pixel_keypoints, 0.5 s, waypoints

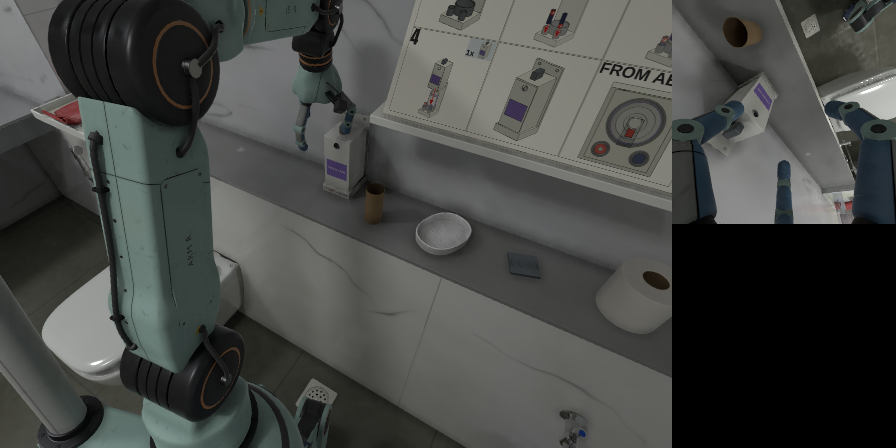R -37 -206 773, -1 56 83, -100 -1 0, 100, tips 0 -58 146, 51 30 146, -50 29 146. Base. Camera 642, 0 -70 -71

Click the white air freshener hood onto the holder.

R473288474502364476448363476t500500500i500500500m500500500 B500500500
